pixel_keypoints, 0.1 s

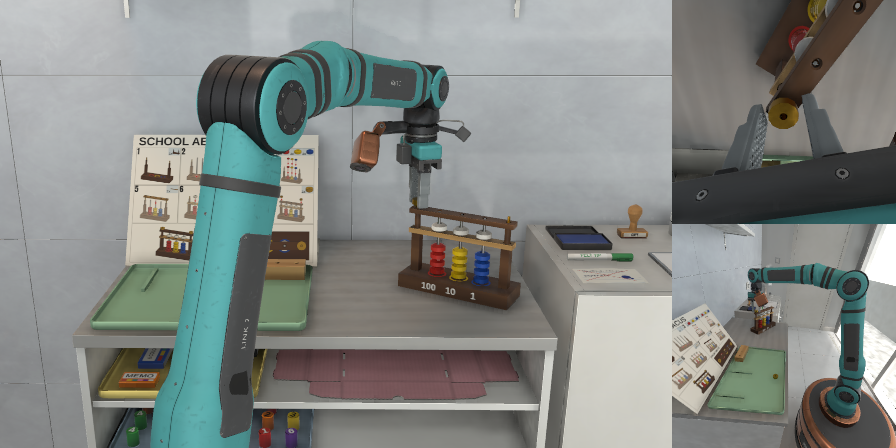R 166 -50 1495, 0 95 31, 26 30 -92, 34. Camera 599, 0 -95 -31

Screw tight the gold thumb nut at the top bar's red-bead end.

R583374500571457496591465504
